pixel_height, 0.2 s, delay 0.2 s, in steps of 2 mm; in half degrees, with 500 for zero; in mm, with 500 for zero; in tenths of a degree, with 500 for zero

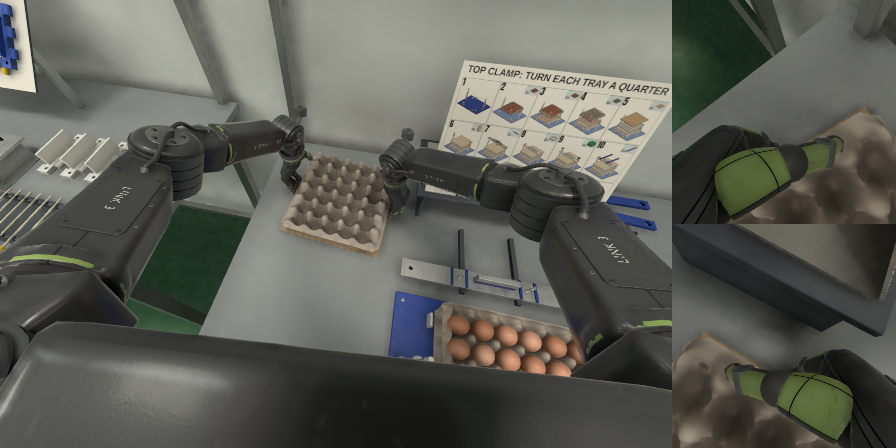R 134 645 473, -47 82 32, 80 55 -23, 24, tips 79 53 100, 21 93 126, 4 91 125, -13 91 121, -33 91 109. L -80 642 539, 58 81 -1, 78 -57 -27, 23, tips 82 -54 98, 21 -93 125, 4 -91 125, -13 -90 121, -33 -91 108. Base. Camera 1412, 0 86 51, 100 0 0

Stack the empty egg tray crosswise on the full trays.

R380187402492499506505t506490499i501494499m500499500r501498501l499499501 L310170403490500502497i500507501m500500500r501501501l501503501 B500500500
